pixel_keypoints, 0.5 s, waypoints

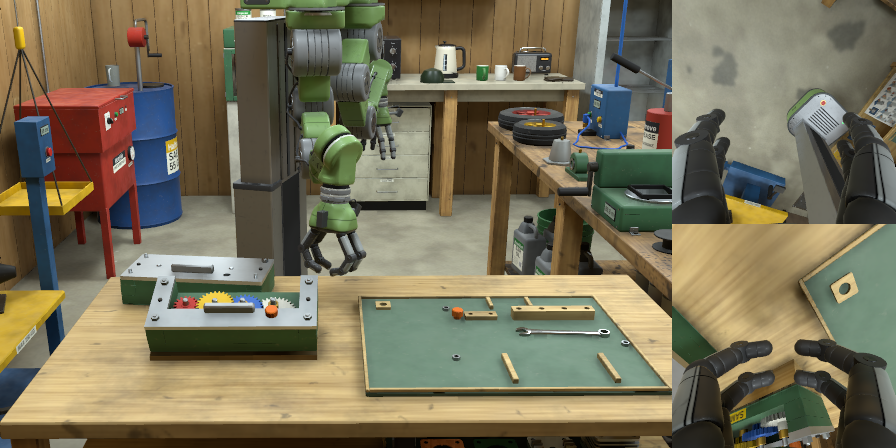R -11 100 1481, -6 98 21, 84 16 -51, 21, tips 18 -19 131, 18 18 131, -18 18 130, -18 -18 131. L 138 -241 2425, 0 95 31, 41 28 -87, 126, tips 18 74 147, 18 -74 147, -18 -74 147, -18 74 147. Base. Camera 1498, 0 -95 -31

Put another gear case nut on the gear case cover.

R515493484503581476526581490t500499500i500501500m500500499r500500500 L541336500551397500531384500 B500500500
